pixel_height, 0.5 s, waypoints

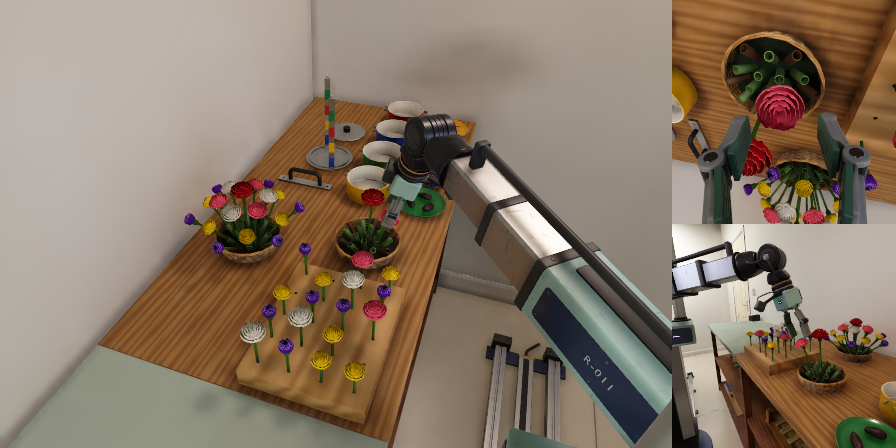R 123 646 830, -21 94 26, -25 20 -95, 55. Camera 773, 1 64 77, 100 -1 0

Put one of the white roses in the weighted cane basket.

R333261145484467478500
